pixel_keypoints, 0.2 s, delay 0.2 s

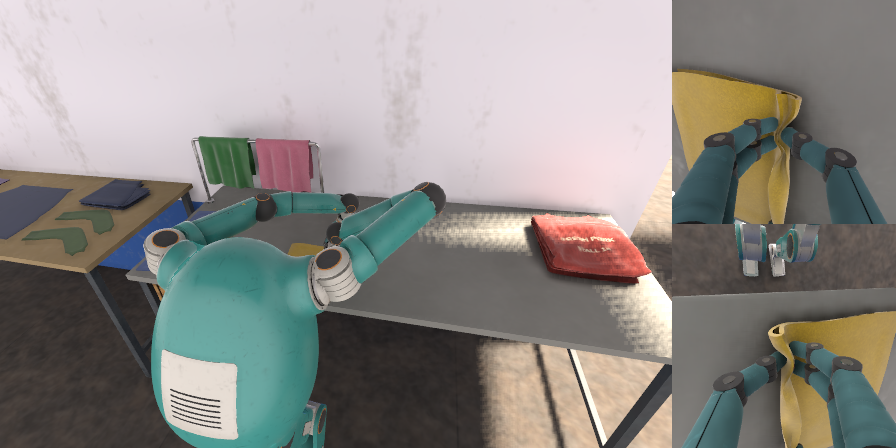R -45 209 1232, -21 77 61, -94 -32 7, 0, tips 0 -5 145, 12 13 147, -12 12 147. L -3 109 1376, -21 77 60, 95 31 -7, 2, tips 0 5 144, 12 -14 146, -12 -14 146. Base. Camera 1683, -6 -83 -55

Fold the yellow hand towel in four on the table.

R492552501487588501484587500t500513493i500489496m500489495 L505505501499540501497539500t500489495i500510496m500509496 B500502500
